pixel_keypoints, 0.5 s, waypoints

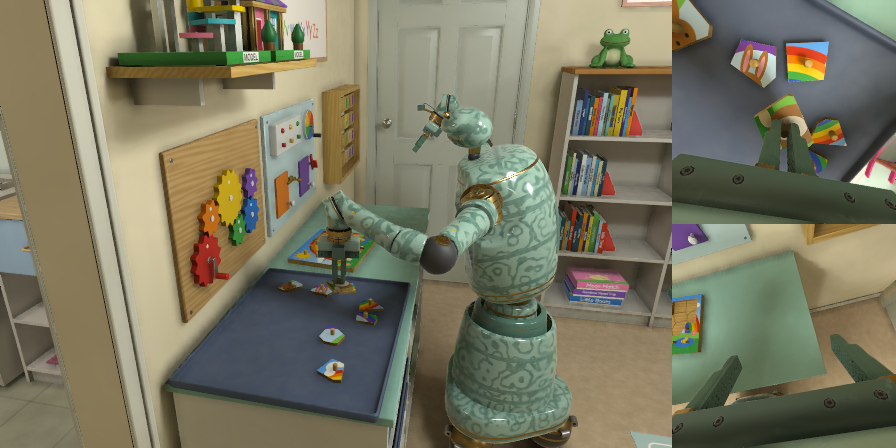R 338 -324 2003, -53 74 42, 25 -34 91, 110. L 9 154 1338, 1 95 32, 100 2 -7, 9. Base. Camera 686, -1 -94 -34

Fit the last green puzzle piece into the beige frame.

R597347500 L507502568509557570504560562 B500500500
